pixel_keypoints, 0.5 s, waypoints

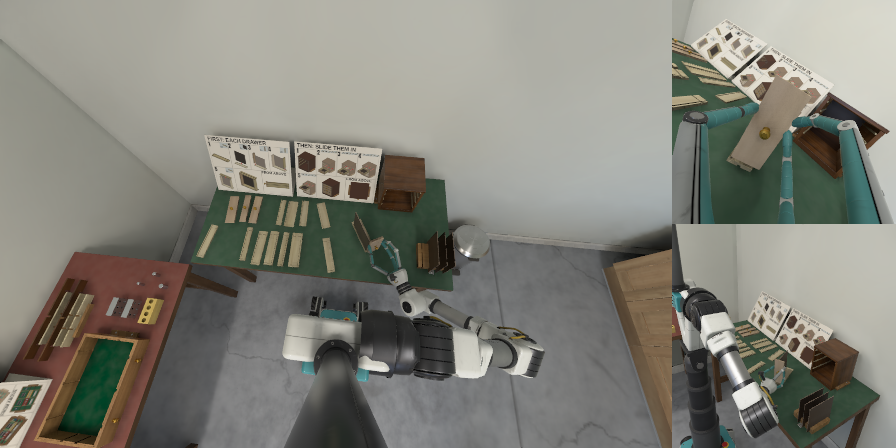R 197 85 1105, -39 -83 40, 92 -37 12, 43, tips 0 -48 199, 9 14 196, -12 13 196. Base. Camera 1181, -1 -40 -92

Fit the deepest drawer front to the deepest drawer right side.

R552561509535529510544522508t500547488i494468492m508471492 B500499500
